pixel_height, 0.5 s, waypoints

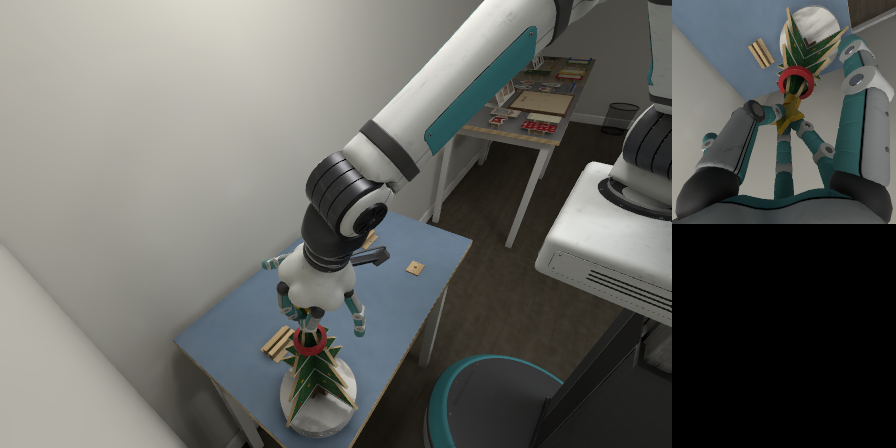R -70 410 311, -30 94 14, -49 -2 -87, 3, tips 0 -10 146, 89 -29 145, 6 8 147, -5 6 148, -99 -32 140. Camera 702, -3 61 79, 100 5 0

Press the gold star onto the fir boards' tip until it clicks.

R304315281500500500527t501531475i500500500m482478479r521470470l500500500
